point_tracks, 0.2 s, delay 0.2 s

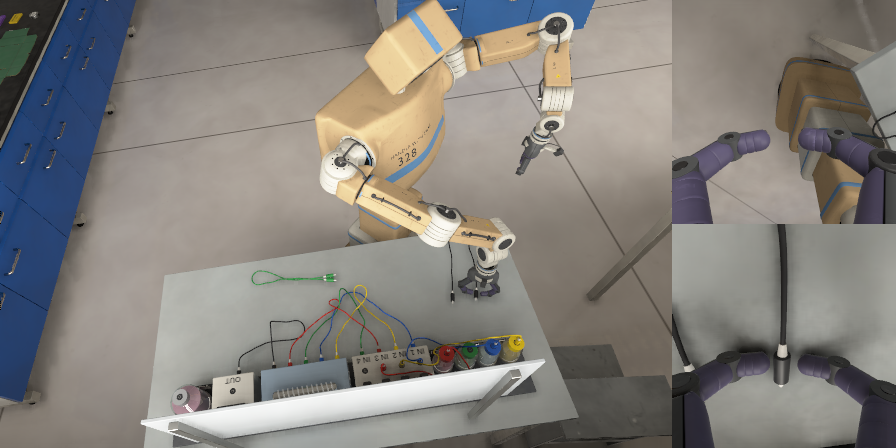R 465 234 1380, 6 66 75, 98 12 -19, 21, tips 0 -19 130, 0 18 130. L 637 -197 1442, -3 51 86, -43 77 -47, 21, tips 0 19 130, 0 -19 131. Base. Camera 1312, -9 -55 -83
0: (482.7, 272.7, 1.291)
1: (468.8, 292.5, 1.384)
2: (481.6, 294.4, 1.376)
3: (0.000, -0.019, 0.130)
4: (0.000, 0.018, 0.130)
10: (534.1, 142.9, 1.338)
11: (517.3, 170.4, 1.432)
12: (520.0, 162.0, 1.451)
13: (0.000, 0.019, 0.130)
14: (0.000, -0.019, 0.131)
base: (0.000, 0.000, 0.000)

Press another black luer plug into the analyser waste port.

0: (482.6, 272.8, 1.291)
1: (470.5, 292.9, 1.383)
2: (479.7, 294.3, 1.378)
3: (0.000, -0.013, 0.130)
4: (0.000, 0.011, 0.131)
10: (534.0, 142.9, 1.338)
11: (517.3, 170.4, 1.432)
12: (520.0, 162.0, 1.451)
13: (0.000, 0.020, 0.130)
